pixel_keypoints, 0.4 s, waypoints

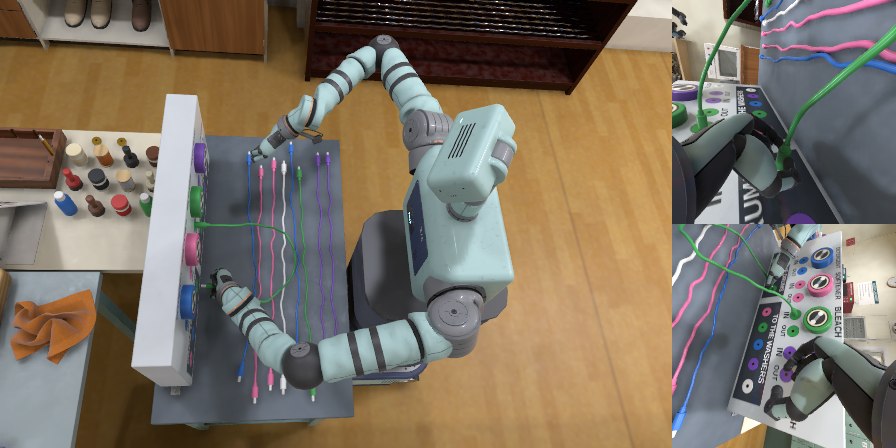R -213 -202 1358, -56 1 83, -59 70 -41, 14, tips 14 21 90, 14 58 92, 6 36 62. L -342 172 1355, -67 34 66, 4 90 -42, 5, tips 14 -26 90, 15 -49 91, 6 -37 53. Base. Camera 1382, 12 -42 -90

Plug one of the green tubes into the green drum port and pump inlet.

R442380500427382501417396499t500499500i500500500m500500500 L397574502373595503374587501t500496498i500504498m500500500 B500500500
